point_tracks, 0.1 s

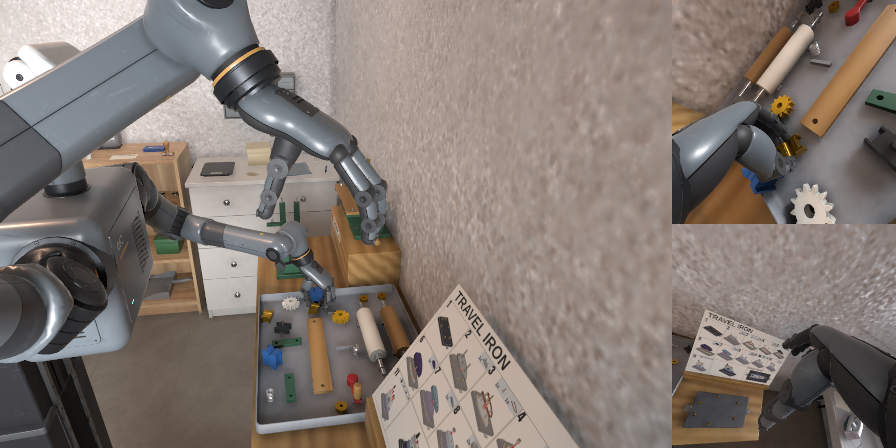R -19 -11 445, -1 90 44, 98 10 -18, 96, tips 17 -13 122, 29 106 123, 6 107 125, -18 107 121. L -62 235 1222, -17 87 46, -96 -24 11, 22, tips 17 -29 123, 25 -67 125, 6 -68 124, -14 -63 121. Base. Camera 775, 1 -90 -44
0: (316.1, 96.7, 0.392)
1: (265.7, 207.3, 0.456)
2: (371.0, 218.0, 0.435)
3: (0.017, -0.013, 0.122)
4: (0.029, 0.106, 0.123)
5: (0.006, 0.107, 0.125)
6: (-0.018, 0.107, 0.121)
10: (320.2, 269.6, 1.166)
11: (307.1, 301.3, 1.224)
12: (320.8, 305.1, 1.220)
13: (0.017, -0.029, 0.123)
14: (0.025, -0.067, 0.125)
15: (0.006, -0.068, 0.124)
16: (-0.014, -0.063, 0.121)
base: (0.000, 0.000, 0.000)

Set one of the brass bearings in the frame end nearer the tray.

0: (315.9, 96.7, 0.393)
1: (265.5, 207.2, 0.456)
2: (370.8, 217.9, 0.435)
10: (320.2, 269.7, 1.167)
11: (309.5, 302.0, 1.224)
12: (318.4, 304.5, 1.221)
13: (0.018, -0.038, 0.121)
14: (0.025, -0.062, 0.123)
15: (0.006, -0.063, 0.123)
